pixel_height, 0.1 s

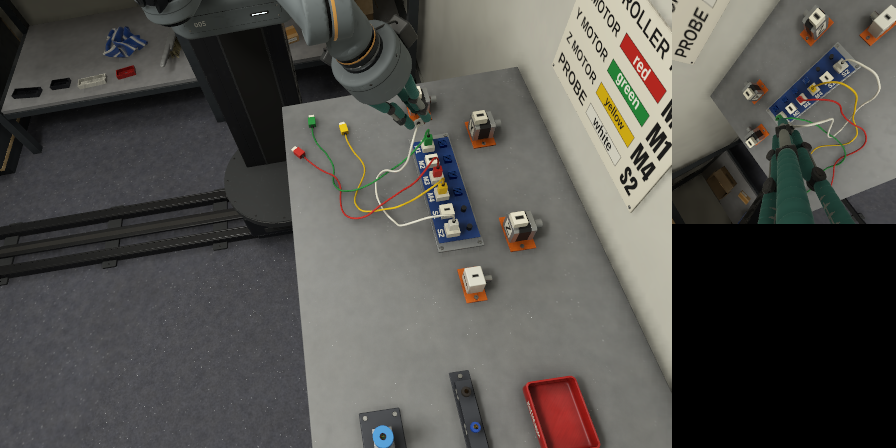R 72 606 557, 42 88 21, 15 16 -98, 19. Camera 774, -9 86 50, 99 11 0

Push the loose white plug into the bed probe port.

R431140164475509507488
